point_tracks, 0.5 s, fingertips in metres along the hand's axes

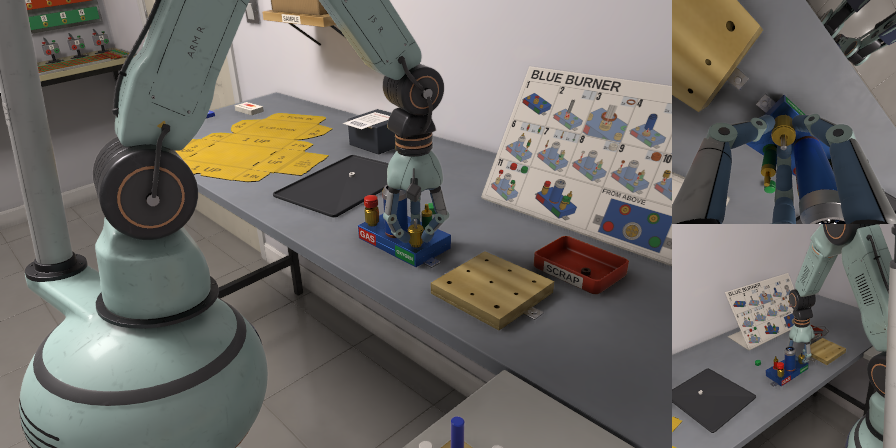R 138 12 999, 8 88 47, -79 -23 57, 24, tips 0 -21 147, 17 10 148, -17 10 148. Base. Camera 1404, -9 -88 -46
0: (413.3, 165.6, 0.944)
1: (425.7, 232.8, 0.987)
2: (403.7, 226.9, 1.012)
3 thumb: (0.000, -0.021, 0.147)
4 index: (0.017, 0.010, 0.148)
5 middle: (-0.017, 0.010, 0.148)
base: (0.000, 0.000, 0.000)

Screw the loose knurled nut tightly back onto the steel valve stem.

0: (413.9, 166.1, 0.944)
1: (421.0, 232.1, 0.992)
2: (409.0, 228.5, 1.007)
3 thumb: (0.000, 0.007, 0.131)
4 index: (-0.016, -0.009, 0.122)
5 middle: (0.014, -0.009, 0.123)
